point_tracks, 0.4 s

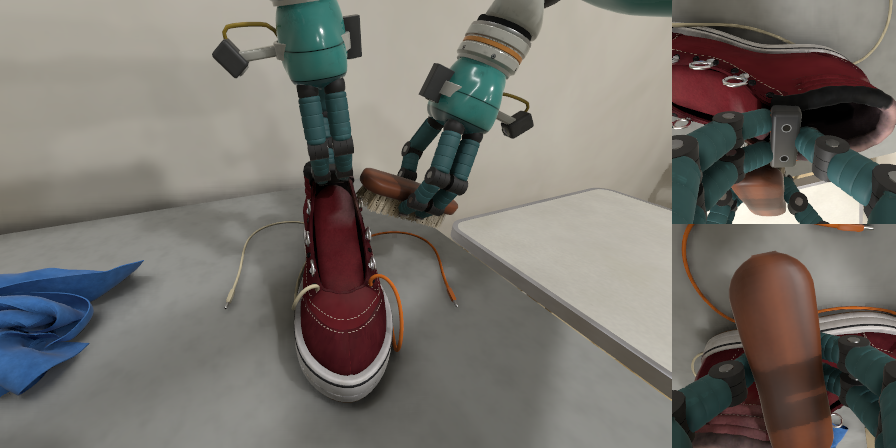R 88 -34 355, -38 82 43, 13 51 -85, 27, tips 0 -21 144, 12 22 146, -12 25 147. L -7 -66 329, 12 78 62, -14 -60 78, 12, tips 0 15 144, 12 -14 146, -12 -13 145. Base. Head -12 30. Camera 1060, 0 -86 -50
0: (465.8, 93.8, 0.303)
1: (402.5, 186.8, 0.375)
2: (415.9, 203.7, 0.335)
3: (0.000, -0.021, 0.144)
4: (0.012, 0.022, 0.146)
5: (-0.012, 0.025, 0.147)
10: (310.6, 38.1, 0.255)
11: (327.2, 157.5, 0.342)
12: (330.9, 170.3, 0.317)
13: (0.000, 0.015, 0.144)
14: (0.012, -0.014, 0.146)
15: (-0.012, -0.013, 0.145)
base: (0.000, 0.000, 0.000)
head: (-0.209, 0.526)

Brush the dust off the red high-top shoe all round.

0: (452.8, 91.5, 0.323)
1: (396.6, 182.5, 0.388)
2: (404.9, 192.8, 0.361)
3: (0.000, 0.010, 0.128)
4: (0.012, -0.005, 0.134)
5: (-0.012, -0.002, 0.137)
10: (312.0, 38.9, 0.254)
11: (329.1, 160.4, 0.337)
12: (331.4, 168.5, 0.321)
13: (0.000, -0.017, 0.126)
14: (0.012, 0.009, 0.137)
15: (-0.012, 0.011, 0.132)
